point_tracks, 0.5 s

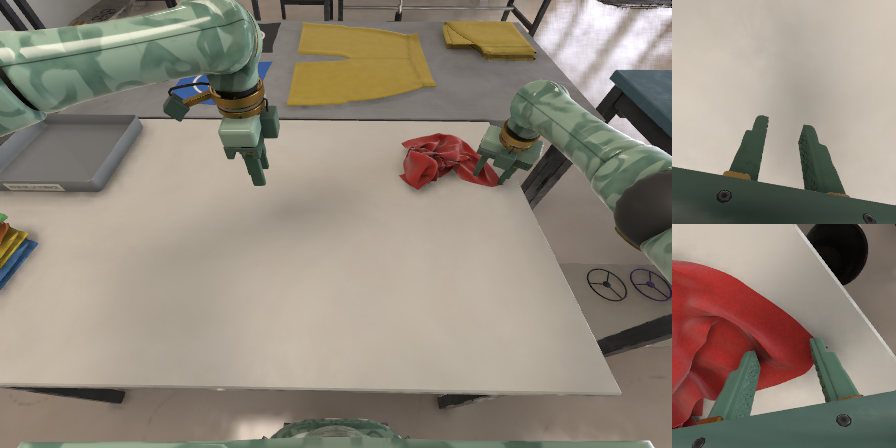R 374 -120 706, 5 44 90, 88 40 -25, 48. L -131 -92 501, 0 59 81, -2 -81 59, 30. Base. Head 0 54. Camera 516, 0 -59 -81
0: (513.6, 139.0, 0.599)
1: (474.7, 168.6, 0.715)
2: (503.0, 178.8, 0.698)
10: (241.3, 105.8, 0.405)
11: (261.3, 159.7, 0.516)
12: (257.3, 180.0, 0.487)
base: (0.000, 0.000, 0.000)
head: (-0.002, 0.942)

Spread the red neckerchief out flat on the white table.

0: (513.9, 141.7, 0.598)
1: (474.2, 175.6, 0.708)
2: (502.8, 186.8, 0.688)
10: (241.9, 105.7, 0.405)
11: (261.7, 159.6, 0.517)
12: (257.7, 179.8, 0.487)
